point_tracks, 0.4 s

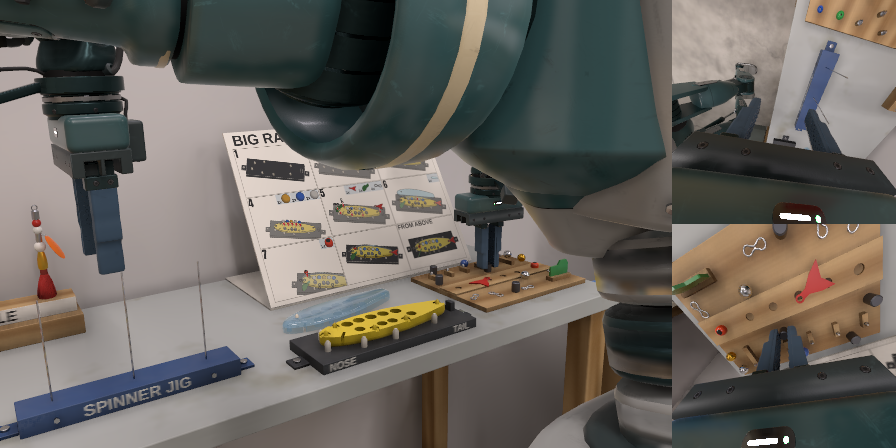R 266 64 1050, 4 97 23, -93 12 -35, 12. L -211 23 540, 3 97 23, -53 -18 83, 63. Base. Camera 341, -3 -97 -23
0: (488.2, 192.0, 1.022)
1: (494.3, 258.1, 1.055)
2: (479.1, 260.6, 1.044)
10: (83.4, 113.5, 0.512)
11: (92.0, 239.1, 0.574)
12: (110.7, 259.2, 0.505)
base: (0.000, 0.000, 0.000)

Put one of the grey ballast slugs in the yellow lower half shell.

0: (488.2, 184.0, 1.017)
1: (493.5, 250.8, 1.050)
2: (479.9, 253.0, 1.040)
10: (83.9, 113.4, 0.512)
11: (91.9, 239.1, 0.574)
12: (110.7, 259.1, 0.505)
